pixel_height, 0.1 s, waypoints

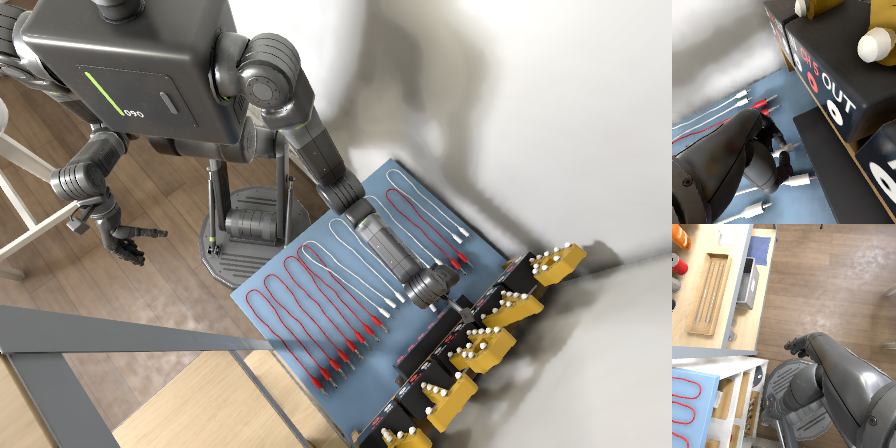R -443 819 238, 69 72 -12, -68 58 -45, 96, tips 15 -12 123, 21 106 124, 4 106 125, -13 107 122, -28 104 102. L 323 927 145, 11 97 -24, -69 -10 -71, 0, tips 16 -35 106, 19 -55 109, 6 -45 63, -10 -43 56, -22 -42 51. Base. Camera 940, 3 94 35, 100 -3 0

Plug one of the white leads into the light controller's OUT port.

R149247122t500500500i500500500m500500500r500500500l500500500 L443294016499507498501t501495498i501507496m500500501r500500500l501500500 B500500500
